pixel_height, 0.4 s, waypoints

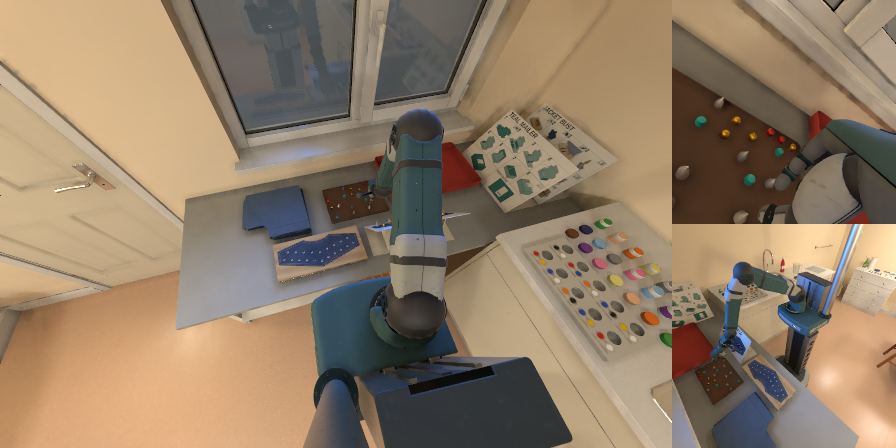R 164 842 639, 0 100 0, 5 0 100, 10, tips 15 29 124, 15 64 125, 6 44 74. Base. Camera 933, 0 86 51, 100 0 0

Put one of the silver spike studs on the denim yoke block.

R369205017500501500501t500500500i499501500m500500500 B500500500
